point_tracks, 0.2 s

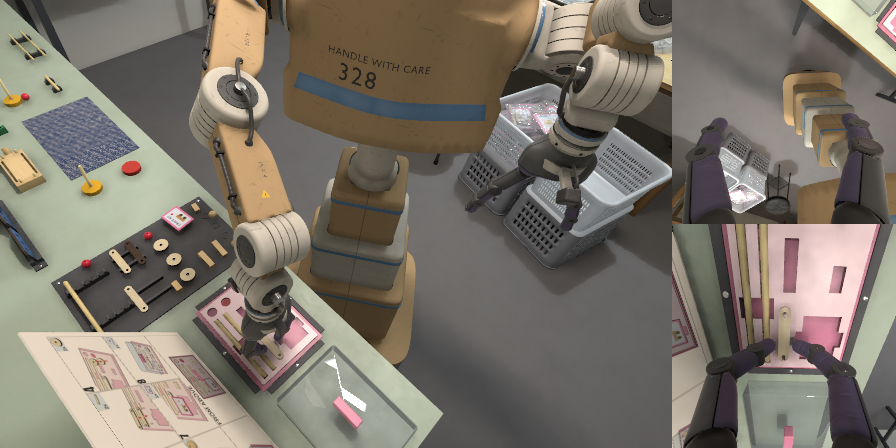R -120 216 742, -8 60 79, 70 -53 47, 18, tips 0 -18 146, 0 17 147. L 288 -15 631, -8 61 79, -98 -19 5, 126, tips 0 75 146, 0 -74 147. Base. Camera 757, 8 -61 -79
0: (265.6, 312.5, 0.647)
1: (261.2, 347.6, 0.733)
2: (277.5, 333.7, 0.751)
3: (0.000, -0.018, 0.146)
4: (0.000, 0.017, 0.147)
10: (558.8, 156.9, 0.536)
11: (472.6, 204.6, 0.635)
12: (566.6, 222.4, 0.627)
13: (0.000, 0.075, 0.146)
14: (0.000, -0.074, 0.147)
base: (0.000, 0.000, 0.000)

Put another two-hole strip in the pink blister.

0: (253.9, 300.9, 0.637)
1: (250.8, 337.9, 0.723)
2: (267.7, 323.9, 0.741)
10: (559.0, 156.8, 0.536)
11: (472.8, 204.6, 0.635)
12: (566.8, 222.4, 0.627)
